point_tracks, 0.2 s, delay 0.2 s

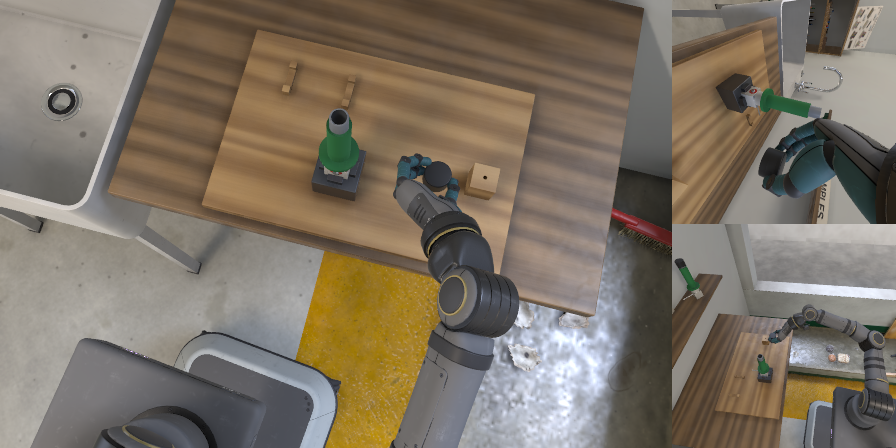R 126 -61 779, 42 -50 76, -85 -52 13, 28, tips 12 17 105, 20 58 105, 5 57 105. Base. Camera 961, 0 -23 -97
0: (402.6, 221.4, 0.688)
1: (451.1, 184.2, 0.776)
2: (417.9, 165.0, 0.782)
3: (0.012, 0.017, 0.105)
4: (0.020, 0.058, 0.105)
5: (0.005, 0.057, 0.105)
base: (0.000, 0.000, 0.000)

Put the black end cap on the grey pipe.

0: (327.2, 162.3, 0.622)
1: (390.4, 132.0, 0.709)
2: (367.3, 115.0, 0.714)
3: (0.014, 0.031, 0.102)
4: (0.019, 0.051, 0.104)
5: (0.005, 0.051, 0.103)
